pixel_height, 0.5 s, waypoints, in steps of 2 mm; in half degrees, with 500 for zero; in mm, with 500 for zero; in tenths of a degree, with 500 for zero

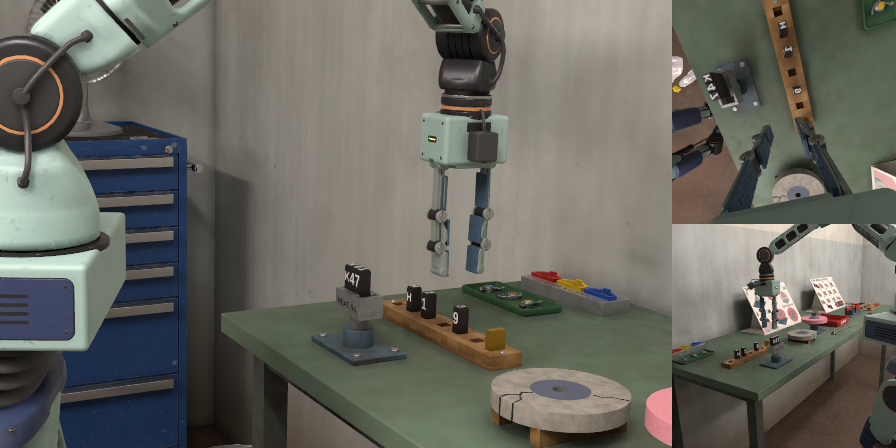R 164 299 1366, -1 100 -1, 88 1 47, 41. Base. Camera 1287, 1 19 98, 100 -3 0

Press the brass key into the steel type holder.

R495296469500500499500
